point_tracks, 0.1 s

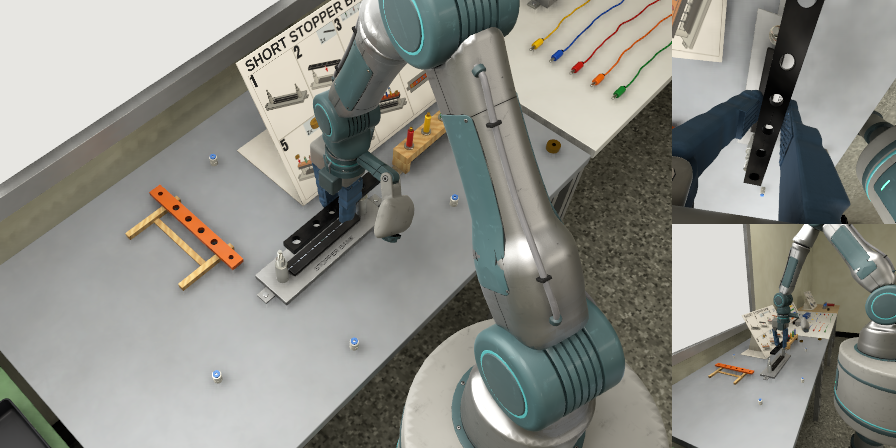R 15 -22 1312, 0 56 83, 71 58 -40, 25. Camera 1187, 0 -57 -82
0: (344.7, 165.5, 1.213)
1: (334.5, 202.3, 1.321)
2: (353.7, 217.6, 1.303)

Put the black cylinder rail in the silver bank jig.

0: (336.3, 169.0, 1.217)
1: (331.9, 209.6, 1.320)
2: (340.4, 216.4, 1.312)
